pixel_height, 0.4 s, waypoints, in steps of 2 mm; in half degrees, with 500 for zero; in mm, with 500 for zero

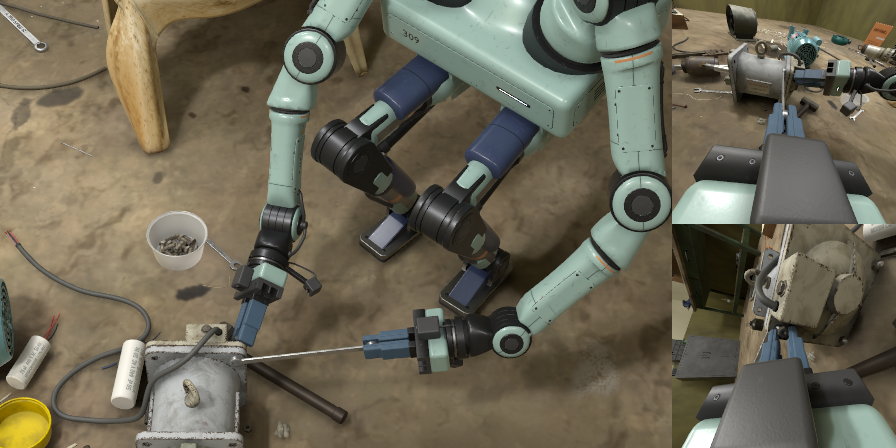R -74 1526 1089, -25 28 -93, -44 82 37, 15. L 134 1485 1051, -98 19 -3, -3 -1 100, 7. Camera 1671, 4 75 66, 100 -5 0

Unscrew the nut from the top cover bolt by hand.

R242336072500500504485 L370345093500502500493
